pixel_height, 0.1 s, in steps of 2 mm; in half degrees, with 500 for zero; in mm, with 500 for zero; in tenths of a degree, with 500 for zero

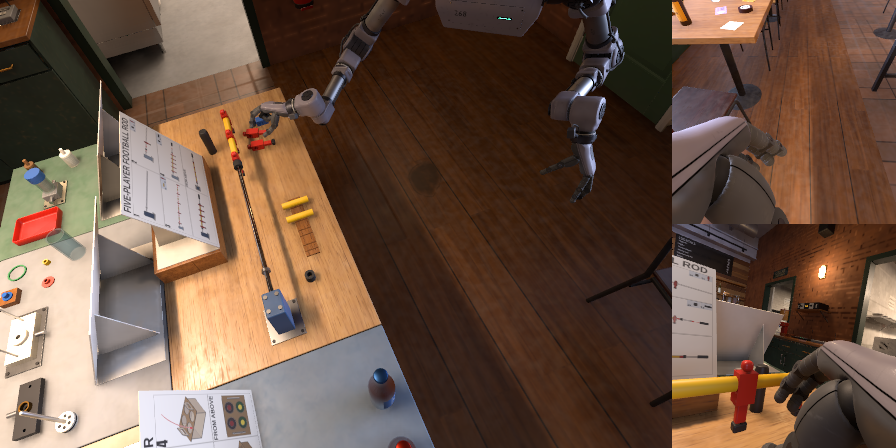R -381 909 1061, -64 73 -25, -74 -48 47, 39, tips 15 20 124, 23 74 126, 5 74 125, -11 40 66, -27 38 59. L 571 958 750, -50 86 -8, -65 -31 70, 96, tips 15 12 123, 26 -105 124, 5 -106 125, -16 -106 122, -40 -102 103. Base. Camera 1873, -9 82 56, 99 11 0

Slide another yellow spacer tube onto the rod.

R262132480512486504501t500500500i500500500m500500500r500500500l500500499 L558184457500500500500t500500500i500500500m500500500
